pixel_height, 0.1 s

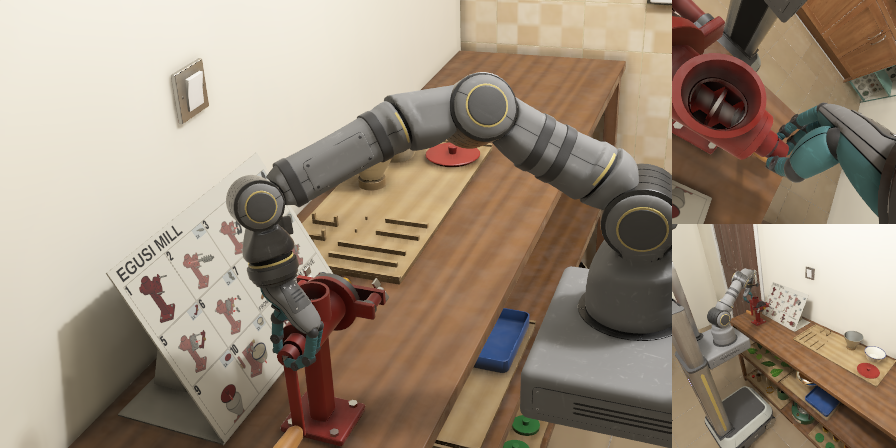R -121 730 1009, -36 92 13, 76 37 -54, 15, tips 12 26 104, 19 57 105, 3 51 103. Base. Camera 909, -4 47 88, 100 8 0

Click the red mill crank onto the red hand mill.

R285354179500500500485t507525489i497480493m500499500 B500500500
